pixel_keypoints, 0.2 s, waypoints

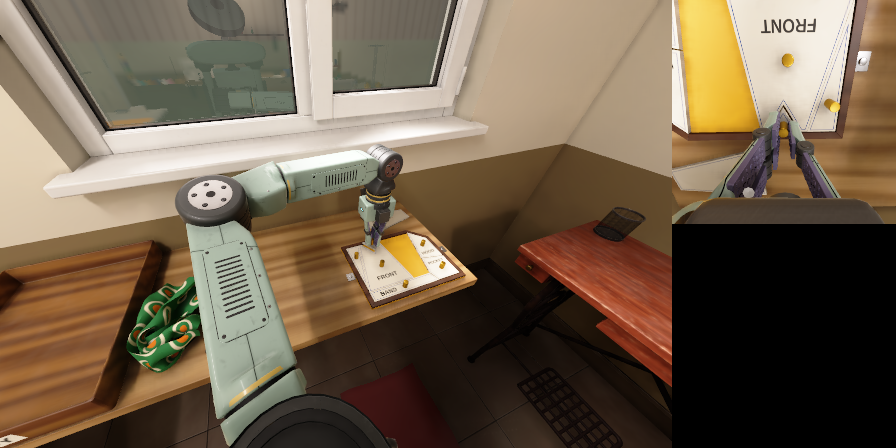R 109 45 679, 0 76 64, -95 21 -24, 10. Base. Head -14 40. Camera 517, 0 -76 -64

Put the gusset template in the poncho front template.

R539473505537520501531522505
